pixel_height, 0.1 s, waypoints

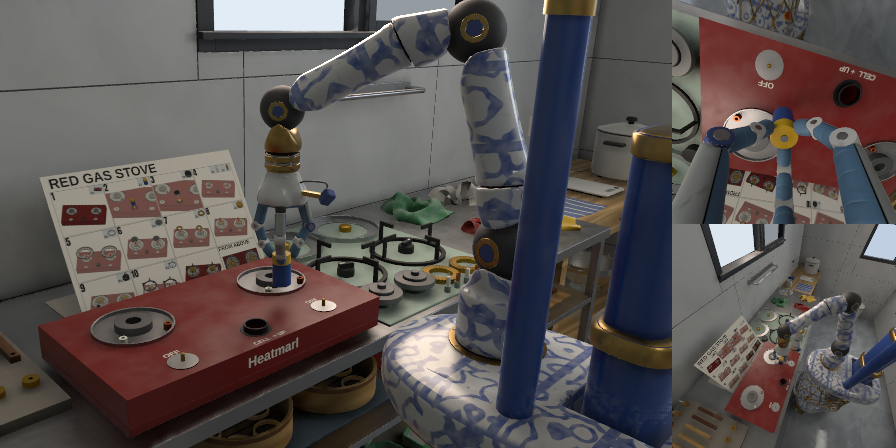R -80 411 1086, 1 100 -1, -86 0 -50, 27, tips 0 -21 146, 18 10 147, -20 12 146. Base. Camera 576, 1 31 95, 100 -4 0

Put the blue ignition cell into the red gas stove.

R265266166501500501486t500509496i485493493m515493493 B500500500
